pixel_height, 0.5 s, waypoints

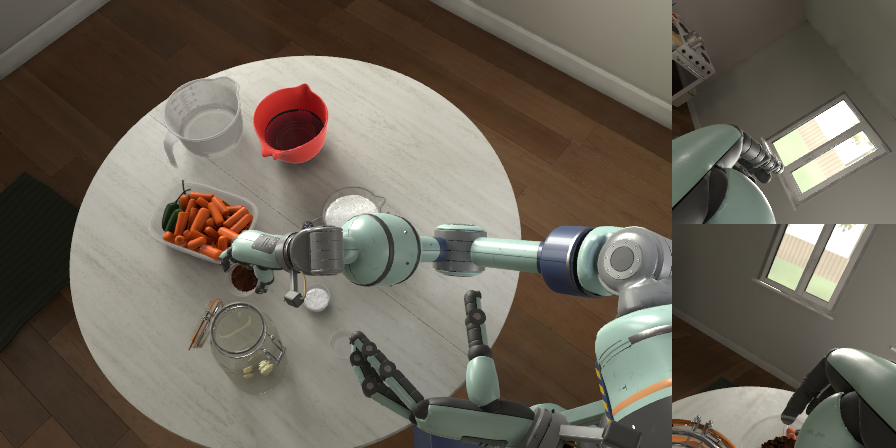R -224 1028 473, -34 94 -4, -83 -28 48, 35, tips 15 11 125, 15 78 126, 6 44 65, -10 42 58. L 44 593 219, -34 -6 94, 94 -3 34, 96, tips 15 12 123, 21 -106 124, 4 -106 125, -13 -107 122. Camera 1324, -5 87 49, 100 6 0

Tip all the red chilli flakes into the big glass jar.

R231294297505492500485t500507500i501493499m500500500r500500500 L416323731500500500500
